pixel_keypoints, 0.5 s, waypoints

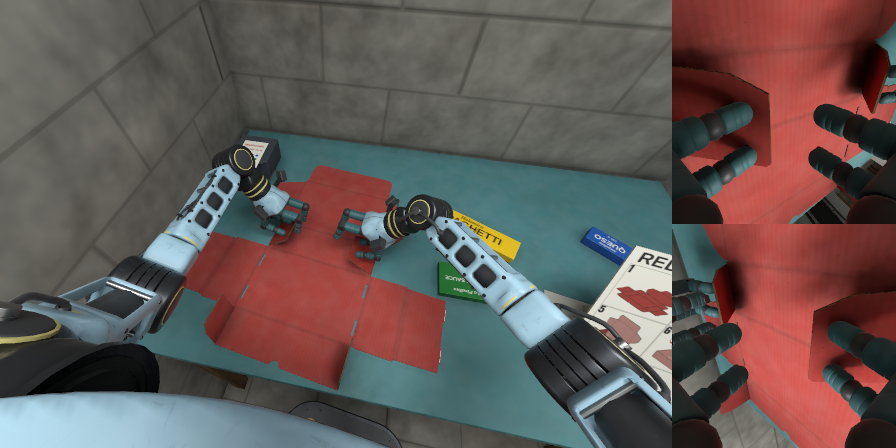R 29 38 713, -66 26 71, 68 59 42, 58, tips 19 -36 119, 19 38 120, -19 38 120, -19 -36 119. L -100 13 752, 53 63 57, 79 -12 -60, 38, tips 19 26 111, 19 -28 113, -19 -28 113, -19 26 111. Base. Head 17 54. Camera 1474, 0 -59 -81

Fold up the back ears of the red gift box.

R540516551492518544515545546i500502500m500499500r500500500 L437475540476519530458523536t500500500i500499500m500501499r500500500
